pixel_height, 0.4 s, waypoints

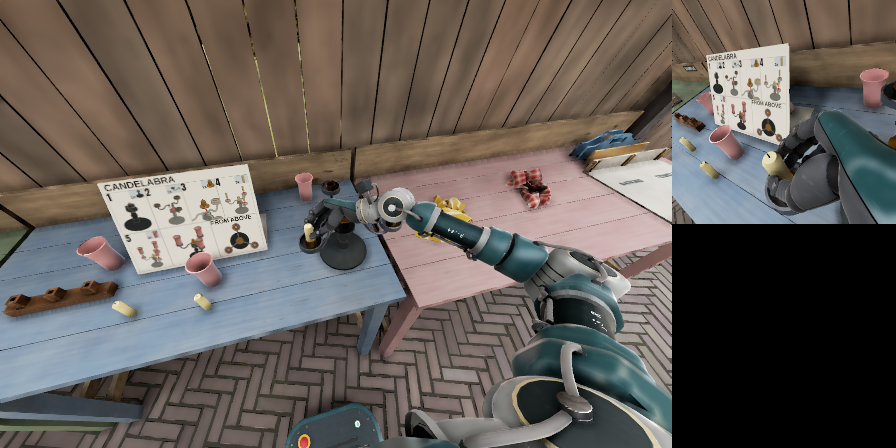R -63 437 378, -71 58 -40, -48 1 88, 16, tips 16 33 124, 21 65 125, 4 64 125, -13 58 121, -28 60 109. Base. Camera 662, 0 74 68, 100 0 0

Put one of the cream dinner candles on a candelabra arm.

R311229227500500500503t500499500i500501500m500501500r500501500l500501500 B500500500
